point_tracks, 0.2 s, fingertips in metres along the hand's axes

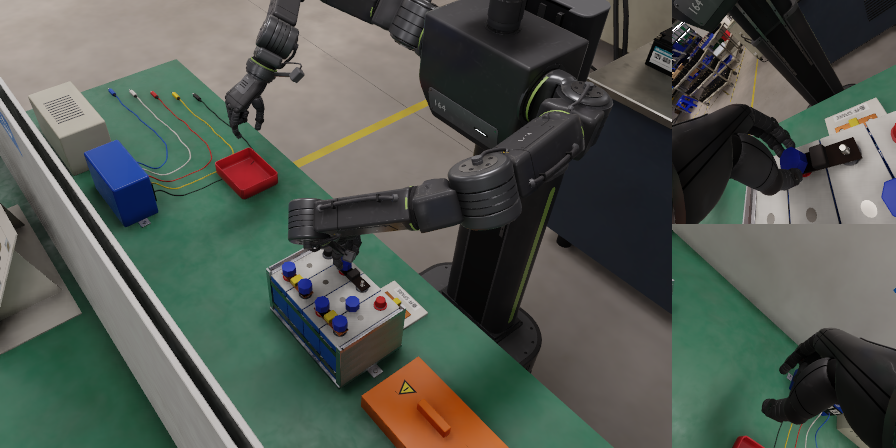R -186 -199 1316, 0 71 71, -80 43 -43, 21, tips 13 16 105, 13 62 105, 5 36 62, -8 34 56, -18 33 50. L 17 69 1208, 0 71 70, -54 59 -60, 20, tips 12 -23 104, 20 -56 105, 6 -56 105, -8 -34 53, -18 -33 48. Base. Camera 1055, 0 -71 -71
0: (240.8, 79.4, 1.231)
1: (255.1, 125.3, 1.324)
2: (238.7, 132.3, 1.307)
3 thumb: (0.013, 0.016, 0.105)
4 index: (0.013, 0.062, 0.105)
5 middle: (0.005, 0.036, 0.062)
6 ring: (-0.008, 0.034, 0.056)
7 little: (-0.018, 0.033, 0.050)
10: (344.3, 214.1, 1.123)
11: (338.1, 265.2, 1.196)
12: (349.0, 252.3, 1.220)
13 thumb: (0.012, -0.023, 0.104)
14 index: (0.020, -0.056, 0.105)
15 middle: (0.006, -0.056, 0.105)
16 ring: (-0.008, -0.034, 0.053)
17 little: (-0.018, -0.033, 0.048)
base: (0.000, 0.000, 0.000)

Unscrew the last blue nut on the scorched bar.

0: (241.0, 79.3, 1.231)
1: (255.2, 125.2, 1.324)
2: (238.9, 132.2, 1.307)
3 thumb: (0.012, 0.016, 0.105)
4 index: (0.013, 0.062, 0.106)
6 ring: (-0.009, 0.034, 0.056)
10: (344.7, 214.0, 1.124)
11: (343.7, 263.4, 1.200)
12: (344.2, 253.9, 1.217)
13 thumb: (0.014, -0.038, 0.100)
14 index: (0.018, -0.046, 0.102)
15 middle: (0.005, -0.048, 0.102)
16 ring: (-0.008, -0.034, 0.051)
17 little: (-0.018, -0.033, 0.046)
